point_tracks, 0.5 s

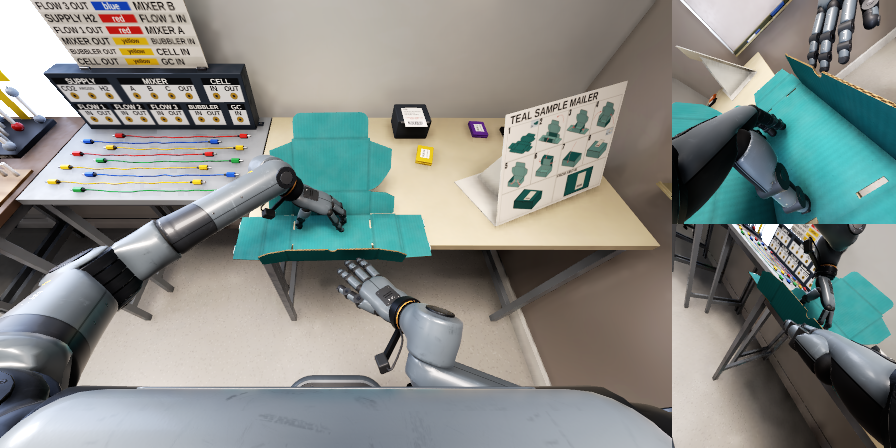R 72 190 612, -7 49 87, -52 -76 39, 28, tips 58 103 74, 33 142 97, 6 153 101, -22 144 97. L -43 3 739, 3 56 83, -100 2 3, 96, tips 17 13 121, 29 -104 124, 6 -106 125, -18 -106 121. Base. Head 0 55. Camera 1483, 0 -58 -82
0: (376.6, 291.2, 0.508)
1: (371.9, 313.9, 0.603)
2: (360.2, 295.6, 0.622)
3: (0.058, 0.103, 0.074)
4: (0.033, 0.142, 0.097)
5: (0.006, 0.153, 0.101)
6: (-0.022, 0.144, 0.097)
10: (315.6, 196.7, 0.640)
11: (299.2, 224.5, 0.741)
12: (340.3, 223.8, 0.737)
13: (0.017, 0.013, 0.121)
14: (0.029, -0.104, 0.124)
15: (0.006, -0.106, 0.125)
16: (-0.018, -0.106, 0.121)
base: (0.000, 0.000, 0.000)
head: (0.000, 0.962)

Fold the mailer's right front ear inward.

0: (412.6, 291.5, 0.519)
1: (407.1, 317.4, 0.608)
2: (391.1, 302.1, 0.627)
6: (-0.022, 0.144, 0.096)
10: (315.3, 202.1, 0.657)
11: (300.1, 229.3, 0.756)
12: (337.4, 228.8, 0.754)
13: (0.018, 0.007, 0.123)
15: (0.006, -0.099, 0.127)
head: (0.002, 0.961)
